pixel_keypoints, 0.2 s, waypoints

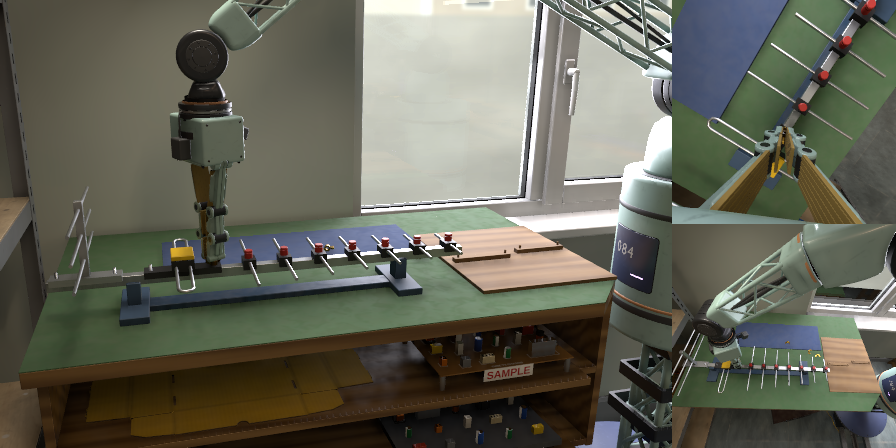R -224 42 1180, 0 96 29, 64 23 -73, 7. Base. Camera 1293, 0 -96 -29

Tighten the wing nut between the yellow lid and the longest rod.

R373437500372529504383537496 B500500500
